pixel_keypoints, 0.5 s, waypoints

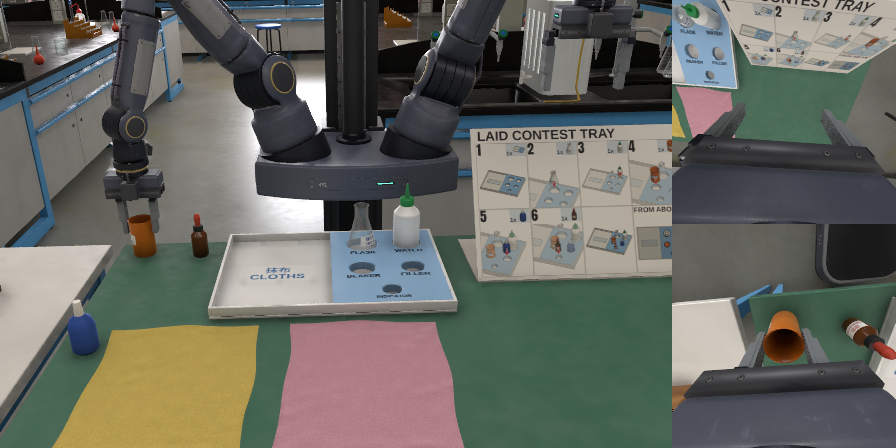R -414 6 1335, 2 91 41, 100 -3 2, 50. L 409 -236 1043, 2 91 41, 100 -3 1, 110. Base. Camera 1404, -2 -91 -41

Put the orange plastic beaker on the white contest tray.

R301394468294477468326476470 L754174500782286500705289500 B500500500
